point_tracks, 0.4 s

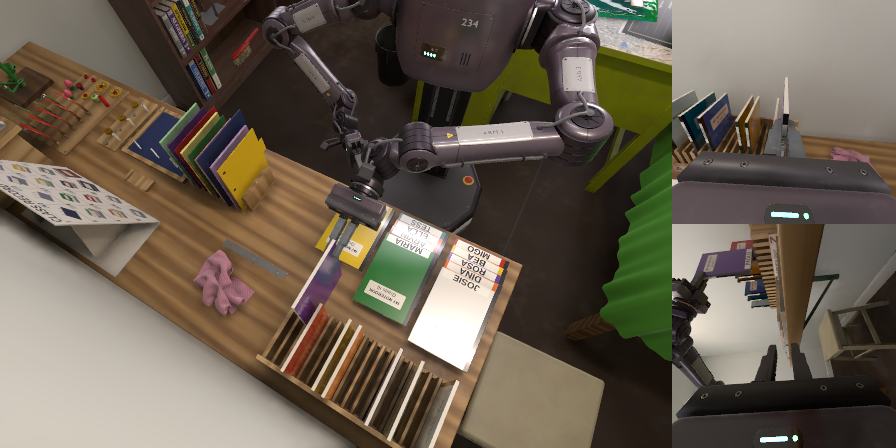R 84 -145 1112, 26 86 -44, 8 43 90, 20. L -5 50 719, -47 87 -15, -87 -42 27, 6. Base. Camera 950, -8 -43 -90
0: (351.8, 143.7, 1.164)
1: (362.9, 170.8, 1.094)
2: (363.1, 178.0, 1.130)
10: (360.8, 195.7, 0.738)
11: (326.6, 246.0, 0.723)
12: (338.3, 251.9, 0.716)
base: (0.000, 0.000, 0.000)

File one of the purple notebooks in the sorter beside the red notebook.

0: (351.8, 143.6, 1.164)
1: (363.0, 170.7, 1.094)
2: (363.2, 178.0, 1.130)
10: (341.3, 231.2, 0.733)
11: (307.6, 283.2, 0.716)
12: (316.6, 288.2, 0.711)
